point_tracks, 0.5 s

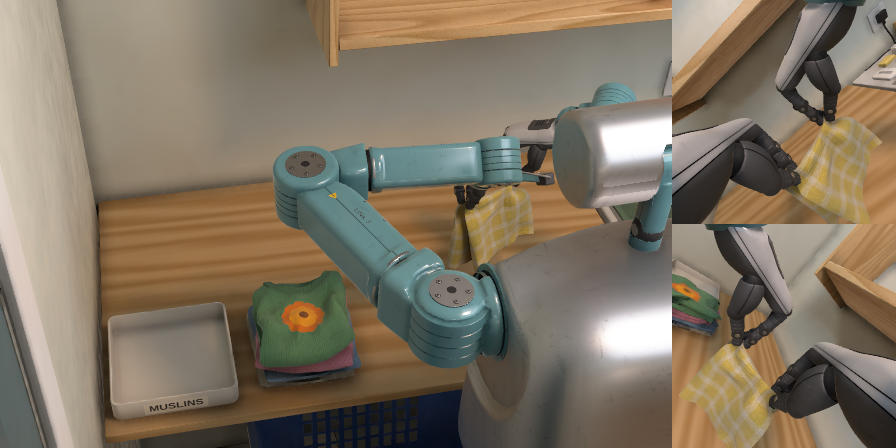R 301 -81 1676, -16 69 70, -84 -47 28, 0, tips 16 38 125, 22 52 126, 8 52 125. L 218 -44 1631, -4 64 76, 21 75 -62, 0, tips 17 -36 125, 22 -50 125, 5 -46 123. Base. Camera 1234, 1 -77 -64
0: (531.9, 121.7, 1.592)
1: (516.1, 178.2, 1.673)
2: (505.7, 172.9, 1.679)
3: (0.016, 0.038, 0.125)
4: (0.022, 0.052, 0.126)
5: (0.008, 0.052, 0.125)
10: (477.3, 145.4, 1.539)
11: (468.1, 200.7, 1.625)
12: (464.6, 191.9, 1.637)
13: (0.017, -0.036, 0.125)
14: (0.022, -0.050, 0.125)
15: (0.005, -0.046, 0.123)
base: (0.000, 0.000, 0.000)

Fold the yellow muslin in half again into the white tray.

0: (541.2, 105.8, 1.560)
1: (521.5, 161.1, 1.646)
2: (512.5, 153.9, 1.653)
3: (0.020, 0.074, 0.107)
4: (0.018, 0.027, 0.113)
5: (0.005, 0.040, 0.119)
10: (471.8, 122.2, 1.522)
11: (463.6, 175.4, 1.614)
12: (462.7, 165.9, 1.625)
13: (0.019, -0.072, 0.107)
14: (0.018, -0.026, 0.113)
15: (0.005, -0.039, 0.119)
